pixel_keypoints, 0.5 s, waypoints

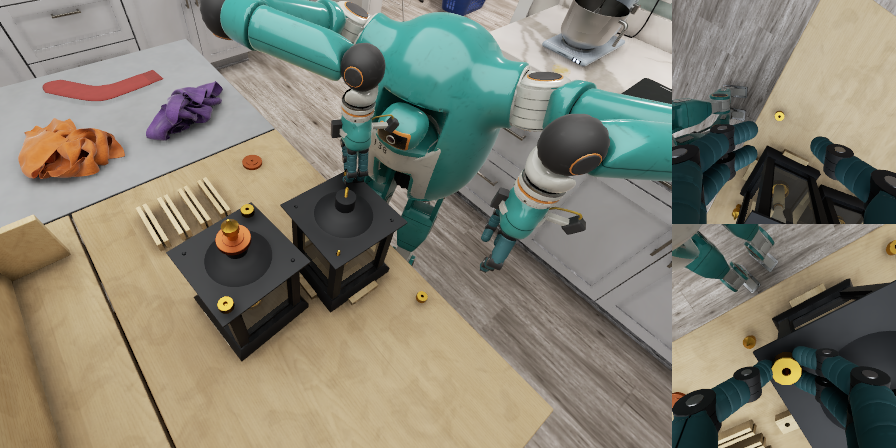R 30 -113 765, -6 59 80, 23 79 -57, 14, tips 0 -16 145, 12 15 146, -12 15 146. L 264 46 614, -7 60 80, -44 70 -56, 45, tips 0 31 145, 12 -30 147, -12 -31 147. Base. Camera 770, 7 -59 -80

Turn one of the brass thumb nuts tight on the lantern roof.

R519352500517418492510424507t500519491i500486494m500486494 L686473501648562498656517503t500500500i500500500m500499500
